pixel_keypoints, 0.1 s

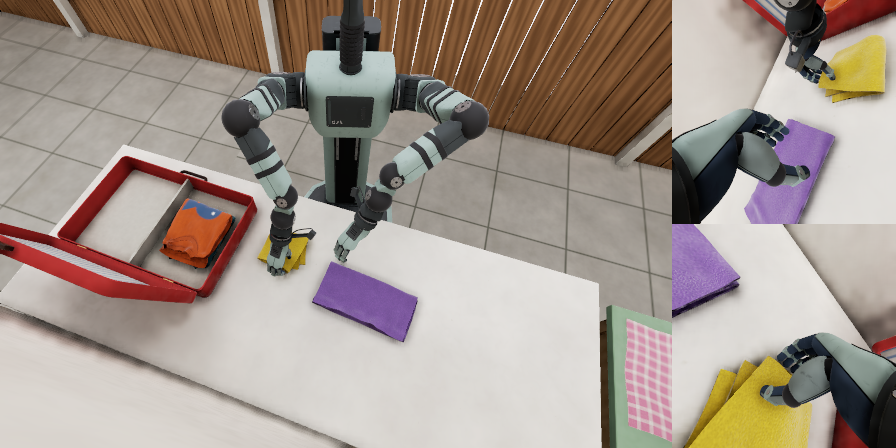R -163 128 1127, 9 34 94, -42 87 -27, 40, tips 13 13 104, 18 65 105, 4 66 105, -11 66 102. L 33 71 1044, 0 49 87, 72 -60 34, 50, tips 12 -8 104, 17 -71 106, 4 -70 105, -11 -71 102. Base. Camera 1082, 0 -48 -87

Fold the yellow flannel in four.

R439545505t500499500i500500500m500500500r500500500 L511505500517524499503544502t500500500i500500500m500500500 B500500500
